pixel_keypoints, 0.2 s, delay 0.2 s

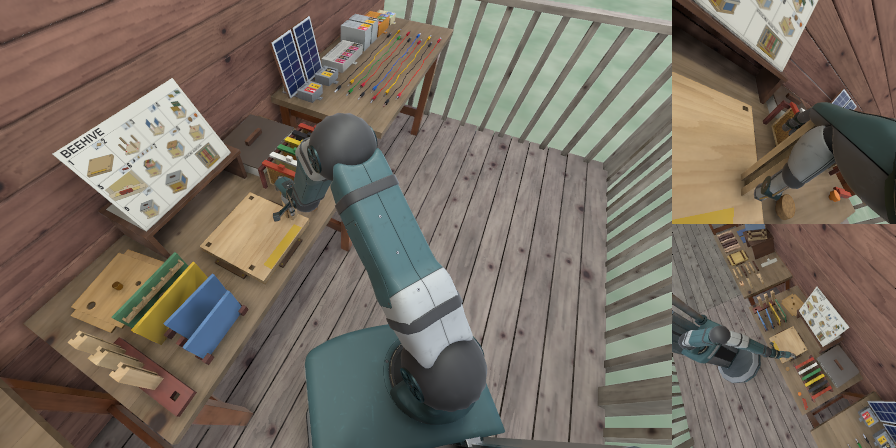R -170 -82 988, -12 37 92, -46 -84 27, 90, tips 15 -6 124, 22 99 126, 4 99 125. Base. Head -9 55. Camera 870, 0 -57 -82

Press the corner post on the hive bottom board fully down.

R446425472455475473440435476t500500500i500500500m500500500 B500500500
